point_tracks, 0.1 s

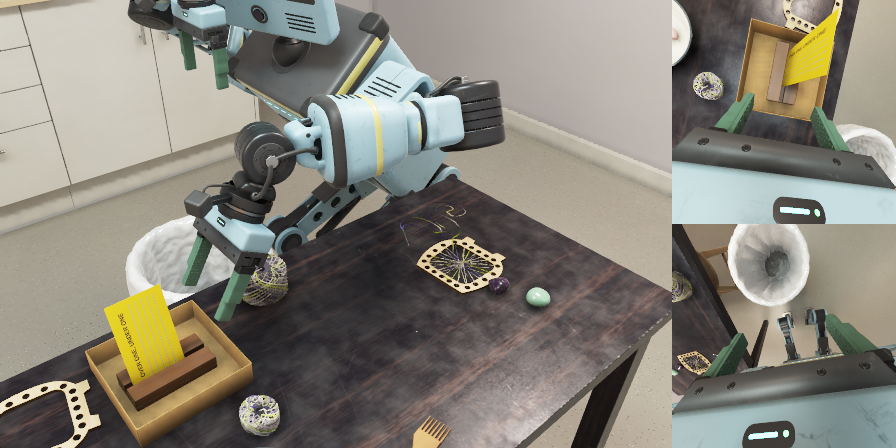R -237 -276 1074, 0 82 57, -62 -45 64, 110. L -173 94 800, -40 89 22, -64 -44 63, 79. Camera 644, 0 -82 -57
0: (195.9, 2.7, 1.005)
1: (222.5, 81.6, 1.032)
2: (188.0, 61.3, 1.115)
10: (238.7, 213.6, 0.773)
11: (189.0, 274.5, 0.832)
12: (225.9, 312.7, 0.769)

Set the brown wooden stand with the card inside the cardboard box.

10: (244.5, 185.4, 0.758)
11: (193.6, 249.6, 0.817)
12: (231.6, 286.4, 0.754)
